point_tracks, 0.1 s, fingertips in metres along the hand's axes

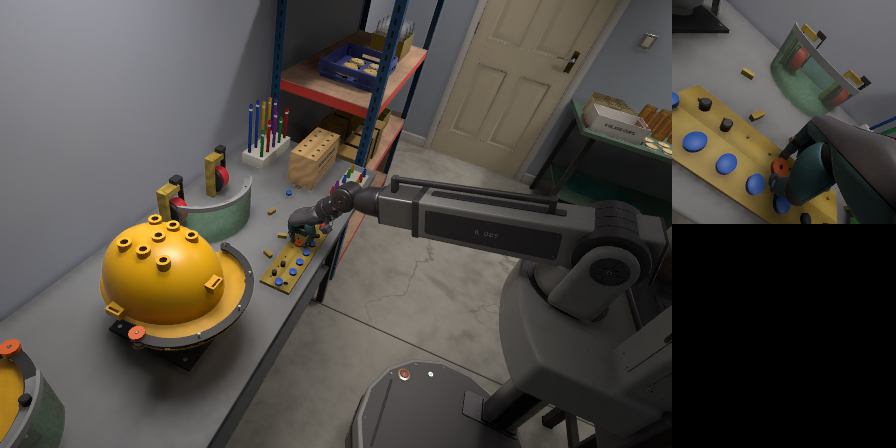R -107 52 1080, -14 75 64, -92 -34 20, 6, tips 15 30 123, 16 66 123, 6 36 87, -9 31 78, -18 32 70. Base. Camera 782, 18 -74 -65
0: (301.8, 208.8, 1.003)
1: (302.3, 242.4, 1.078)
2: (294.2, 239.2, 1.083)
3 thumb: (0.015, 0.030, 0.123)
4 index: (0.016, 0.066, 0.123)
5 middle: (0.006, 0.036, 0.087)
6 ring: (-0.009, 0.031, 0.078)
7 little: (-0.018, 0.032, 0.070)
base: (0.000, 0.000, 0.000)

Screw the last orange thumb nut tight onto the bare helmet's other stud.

0: (301.8, 208.9, 1.004)
1: (301.3, 242.1, 1.079)
2: (295.2, 239.7, 1.083)
3 thumb: (0.015, 0.033, 0.122)
4 index: (0.016, 0.065, 0.123)
5 middle: (0.006, 0.036, 0.086)
7 little: (-0.018, 0.033, 0.071)
